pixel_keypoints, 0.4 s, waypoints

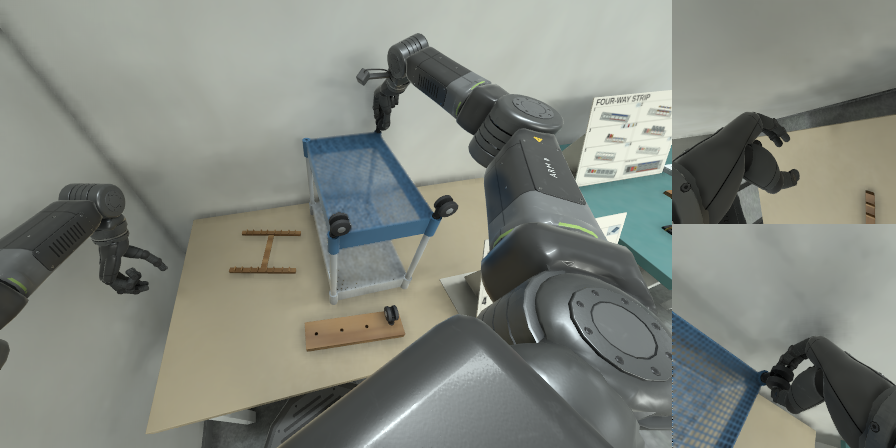R 148 -323 756, 13 64 76, -23 -72 65, 26, tips 15 26 124, 24 67 126, 6 67 126, -10 43 56, -22 42 51. L -462 131 604, 45 55 71, 68 -72 12, 44, tips 15 -17 125, 24 -76 126, 6 -76 125, -10 -40 66, -21 -39 59. Base. Head -32 48. Camera 713, 1 -66 -75

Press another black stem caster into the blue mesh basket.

R547284502549352498543341506t500493500i500506500m499506500r500499501l501500501 L261544500325564499307589501t500499500i500500500m500500500r500500500l500500500 B500500500 E501500
